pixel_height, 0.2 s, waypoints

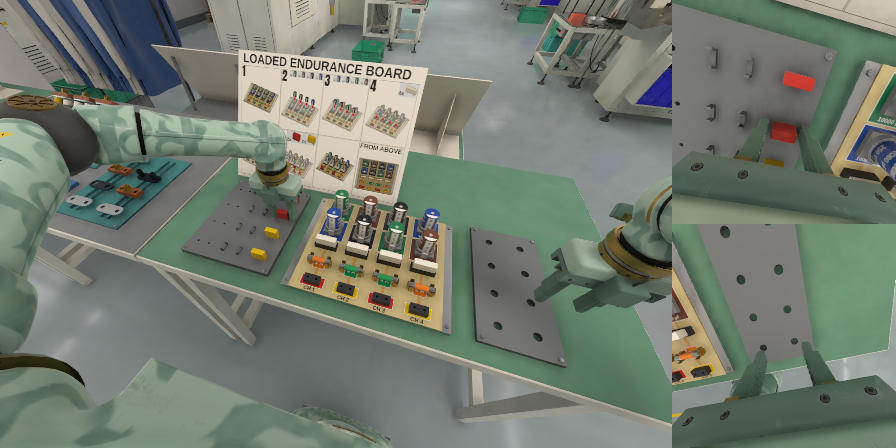R 373 392 170, 0 100 0, 95 0 -30, 49. L -137 474 437, 0 100 0, 96 0 -29, 43. Base. Head 17 50. Camera 495, 0 76 65, 100 0 0

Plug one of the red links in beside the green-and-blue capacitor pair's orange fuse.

R561298103 L282213021500500500500 B500500500
